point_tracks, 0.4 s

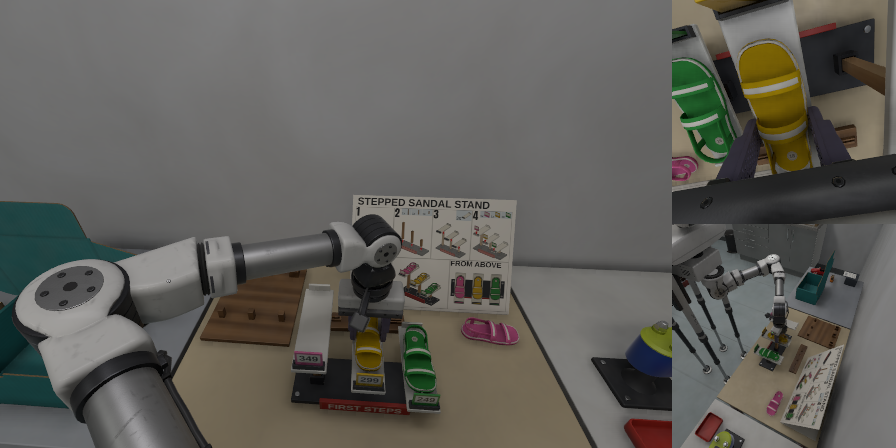R 62 210 616, 1 83 56, -100 -3 7, 46. Base. Camera 671, 0 -83 -56
0: (370.3, 287.7, 0.548)
1: (384.4, 333.0, 0.614)
2: (349.9, 331.0, 0.619)
base: (0.000, 0.000, 0.000)

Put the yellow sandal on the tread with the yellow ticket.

0: (370.3, 287.7, 0.548)
1: (392.3, 333.3, 0.613)
2: (342.1, 330.7, 0.619)
